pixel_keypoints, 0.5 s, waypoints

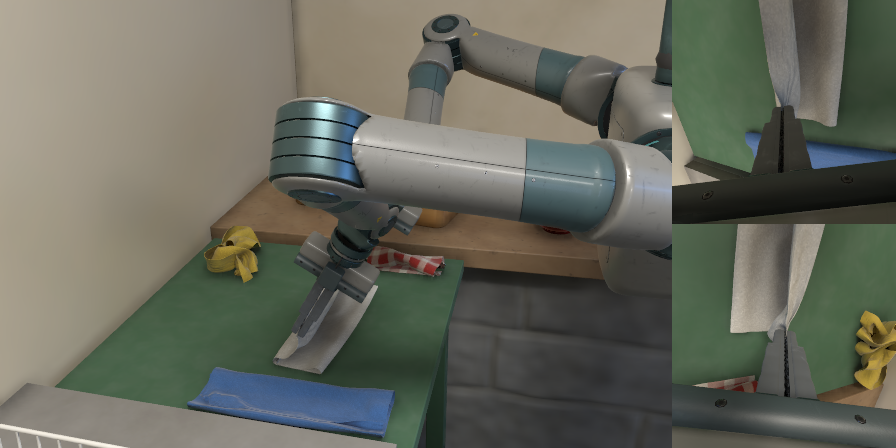R 39 71 1413, -44 76 48, -85 -52 4, 2. L -59 177 1182, -44 76 48, 85 52 -5, 2. Base. Camera 694, -4 -92 -39

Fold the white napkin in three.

R570520501537580502531572501 L525619502486685503478676501 B500500500
